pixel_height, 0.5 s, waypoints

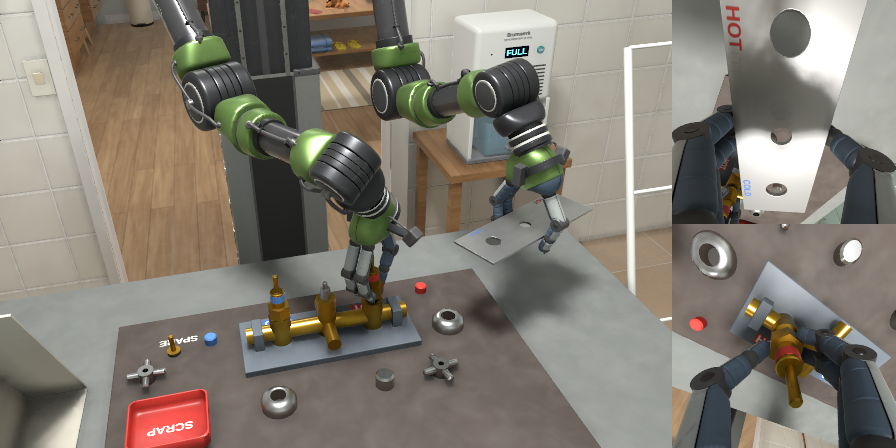R 34 591 798, -3 100 -4, -61 -5 -79, 25, tips 0 -22 145, 12 21 147, -12 20 146. L 282 540 851, 0 100 1, 59 1 -81, 56, tips 0 38 145, 12 -35 146, -12 -35 146. Base. Camera 693, -2 51 86, 100 4 0

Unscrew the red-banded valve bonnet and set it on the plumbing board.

R371276115500501500485t500514495i500487496m500490497 L524232153500500500485t500492499i500505499m500504500 B500500500
